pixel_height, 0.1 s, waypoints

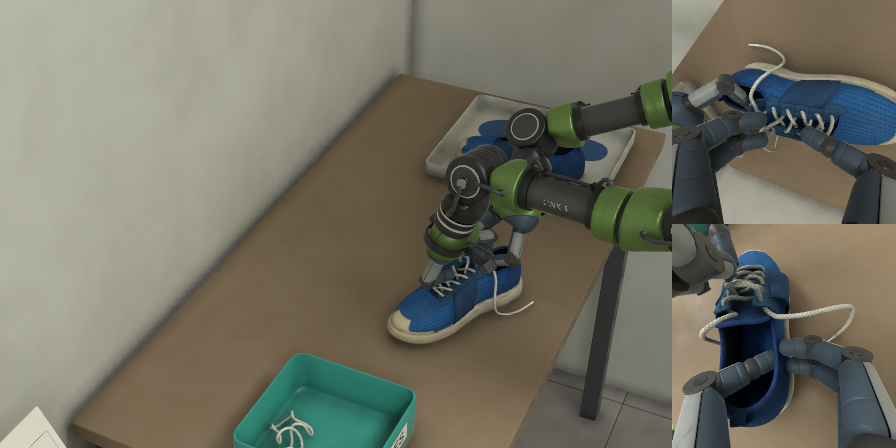R 223 1158 1478, -59 74 -32, -49 -2 87, 1, tips 0 -11 128, 12 4 128, -12 8 130. L 190 1115 1410, 22 86 46, -76 44 -47, 32, tips 0 25 129, 12 -25 131, -12 -23 130. Base. Camera 1213, -1 59 81, 100 1 0

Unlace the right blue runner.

R477265048500500499499t500516490i500491496m500486492 L462264101500500499503t500501500i500500500m500498500 B500500500
